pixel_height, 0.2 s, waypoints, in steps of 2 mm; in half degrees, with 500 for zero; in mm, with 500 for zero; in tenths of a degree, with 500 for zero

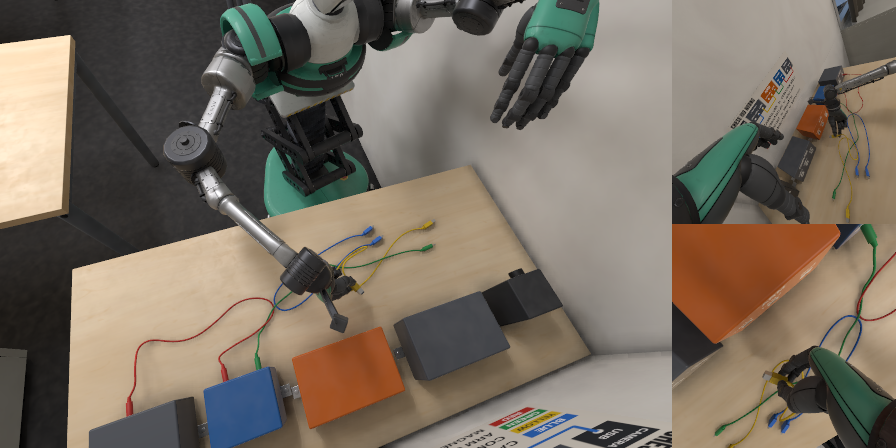R 80 686 193, 74 52 42, -43 85 -29, 5, tips 18 54 119, 22 74 128, 4 74 126, -9 33 68, -20 33 62. L 262 296 369, -4 100 -7, 33 8 94, 96, tips 15 12 123, 21 -106 124, 4 -106 125, -13 -107 122, -28 -104 102. Base. Camera 1516, 5 90 44, 100 -6 0

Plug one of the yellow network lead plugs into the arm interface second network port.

R337286408511525485495t501507496i499490498m500499500r500500499l501501500 L503089610 B500500500
